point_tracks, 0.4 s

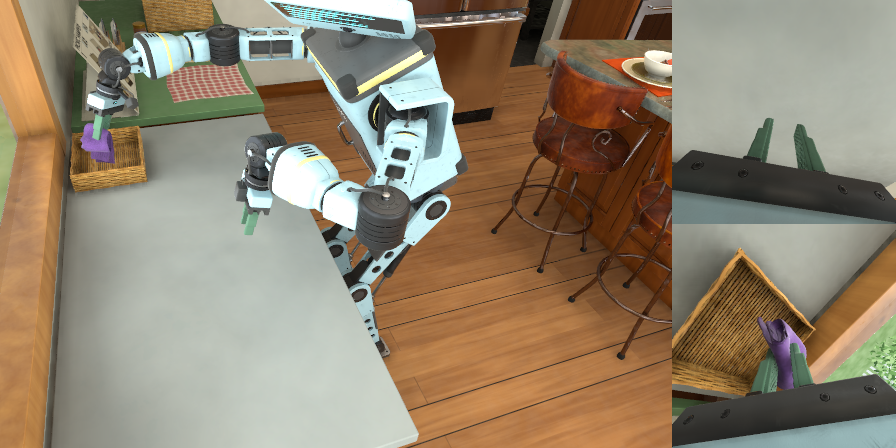R -678 -258 1458, -37 84 39, -16 35 -92, 18. L -210 1 1206, -30 77 56, 30 64 -71, 30. Base. Camera 1741, 5 -75 -65
0: (107.1, 93.8, 1.412)
1: (102.8, 131.9, 1.476)
2: (95.1, 134.5, 1.440)
10: (257.1, 182.4, 1.138)
11: (248.4, 230.4, 1.188)
12: (244.6, 217.0, 1.223)
base: (0.000, 0.000, 0.000)

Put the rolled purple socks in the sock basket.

0: (109.7, 98.6, 1.421)
1: (104.2, 136.3, 1.483)
2: (97.4, 139.0, 1.447)
10: (257.1, 182.5, 1.138)
11: (248.4, 230.5, 1.188)
12: (244.6, 217.1, 1.223)
